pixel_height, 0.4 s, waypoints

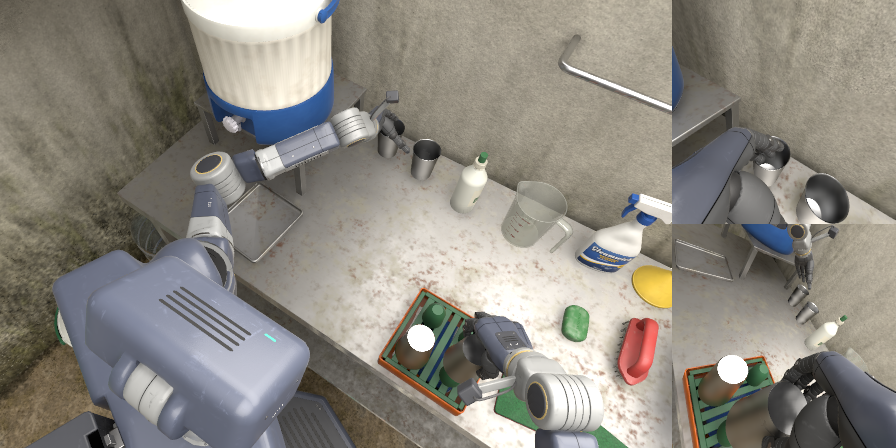R 260 776 207, -1 100 2, -10 -2 99, 52, tips 15 14 124, 21 82 125, 3 81 125, -12 74 122, -28 77 109. L 173 830 777, 71 70 6, 20 -12 -97, 96, tips 15 13 123, 21 -106 124, 4 -106 125, -13 -107 122, -28 -105 102. Base. Camera 1009, 1 85 52, 100 -1 0

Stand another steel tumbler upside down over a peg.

R476352233500501500485t503531493i499481497m501489498r500500500l500501500 L392117142506470523500t501500500i500500500m500500500r500500500l500500501 B500500500
